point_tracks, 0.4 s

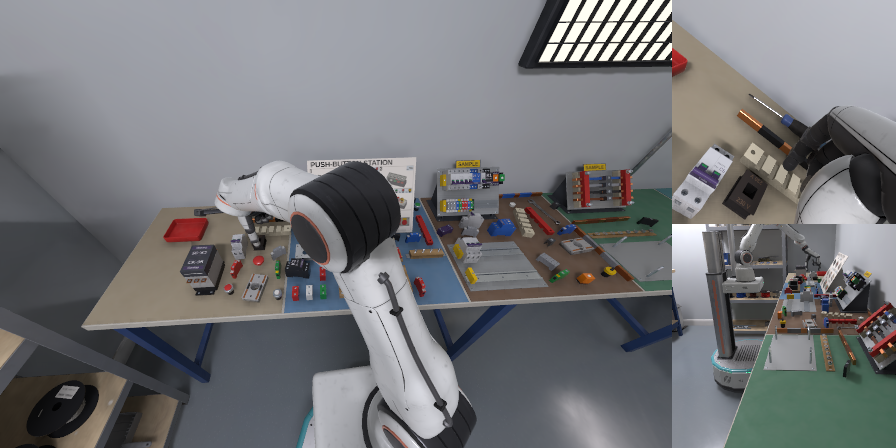R -280 23 863, 0 71 71, -12 -70 70, 60, tips 21 11 177, 21 121 178, 9 62 105, -14 57 94, -30 56 84. Base. Head -7 45. Camera 1587, 0 -71 -71
0: (248.7, 204.0, 0.779)
1: (256.0, 237.7, 0.835)
2: (258.5, 221.8, 0.891)
3: (0.021, 0.011, 0.177)
4: (0.021, 0.121, 0.178)
5: (0.009, 0.062, 0.105)
6: (-0.014, 0.057, 0.094)
7: (-0.030, 0.056, 0.084)
base: (0.000, 0.000, 0.000)
head: (-0.118, 0.784)

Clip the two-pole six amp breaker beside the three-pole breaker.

0: (226.3, 203.8, 0.780)
1: (234.9, 237.4, 0.837)
2: (238.6, 221.6, 0.893)
4: (0.021, 0.122, 0.178)
7: (-0.031, 0.056, 0.084)
